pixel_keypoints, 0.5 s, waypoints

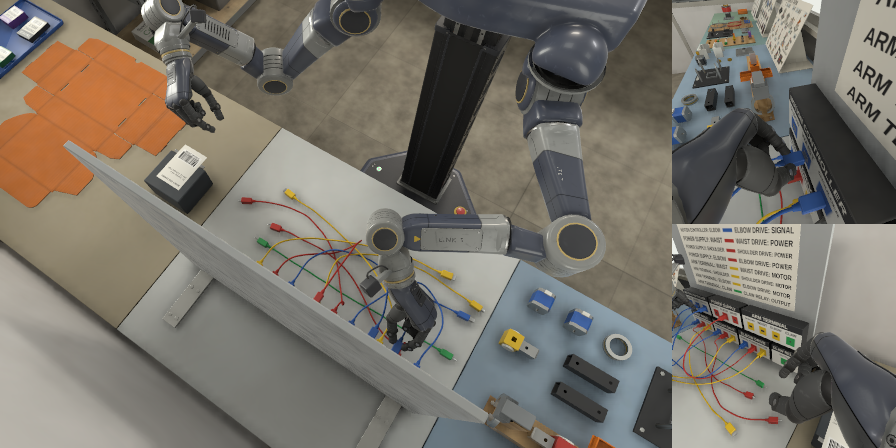R -265 -224 948, 55 59 59, -32 80 -50, 11, tips 15 28 124, 15 66 126, 7 44 74, -10 40 66, -21 39 60. L 124 230 849, -26 76 59, -86 -46 22, 2, tips 15 -35 123, 16 -60 125, 7 -45 63, -11 -43 56, -22 -42 51. Base. Camera 1056, -3 -38 -92

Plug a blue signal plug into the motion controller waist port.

R336282500380340498375352502t500500500i500500500m500499500r500500500l500500500 L579623496552680495560687497t506469485i506532483m500500500r500500500l500500500 B500500500
